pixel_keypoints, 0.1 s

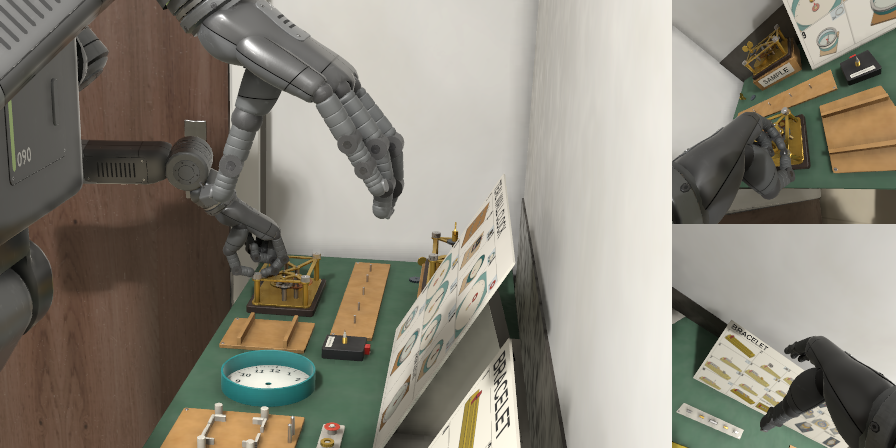R -24 -24 738, -2 96 29, 99 6 -12, 96, tips 15 -12 123, 21 106 124, 4 106 125, -13 107 122, -28 104 102. L -129 89 1687, -2 96 29, -97 5 -24, 2, tips 18 -35 106, 18 -59 108, 7 -44 67, -10 -40 59, -21 -39 54. Base. Camera 621, 2 -96 -28

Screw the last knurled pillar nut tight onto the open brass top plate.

R469196500t500500500 L420476501416580503426581498t502481489i504519487m500500498r500499498l500499499 B500500500
